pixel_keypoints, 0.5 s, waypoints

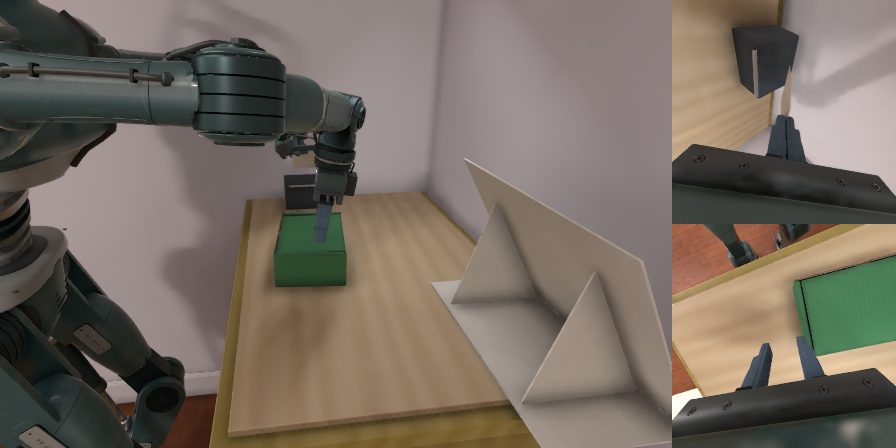R -28 11 766, -18 91 38, -3 -39 92, 35. L -87 -198 1134, 32 24 92, -3 -96 26, 0. Base. Camera 1237, 0 -92 -39

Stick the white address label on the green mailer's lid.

R495412500 L425352434465381410461397410 B500500500
